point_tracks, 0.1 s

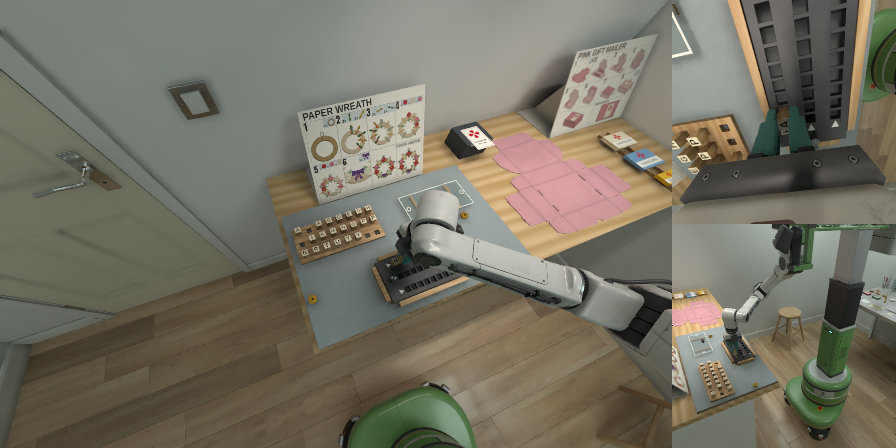R 195 90 630, 1 49 87, 34 82 -46, 17. Base. Head -20 61. Camera 670, 0 -49 -87
0: (418.0, 236.7, 0.525)
1: (401.3, 249.4, 0.639)
2: (407.7, 261.1, 0.622)
base: (0.000, 0.000, 0.000)
head: (-0.351, 1.063)

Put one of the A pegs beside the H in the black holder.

0: (416.8, 238.4, 0.533)
1: (401.0, 251.6, 0.645)
2: (406.1, 261.0, 0.631)
head: (-0.348, 1.063)
